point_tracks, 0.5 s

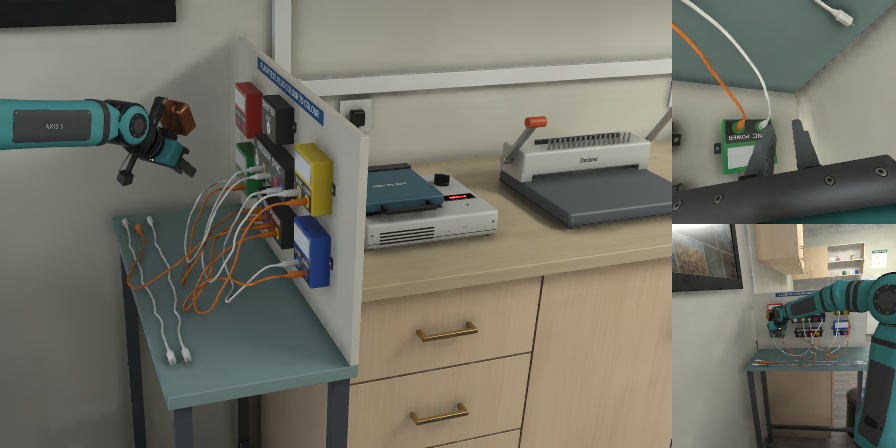R -321 -116 1847, 40 34 85, -84 -24 49, 21. Base. Camera 797, 3 -92 -40
0: (151.2, 144.8, 1.745)
1: (191.2, 170.5, 1.837)
2: (176.5, 166.5, 1.857)
base: (0.000, 0.000, 0.000)

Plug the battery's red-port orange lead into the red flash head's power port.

0: (143.8, 160.7, 1.716)
1: (171.9, 182.1, 1.826)
2: (153.2, 180.4, 1.833)
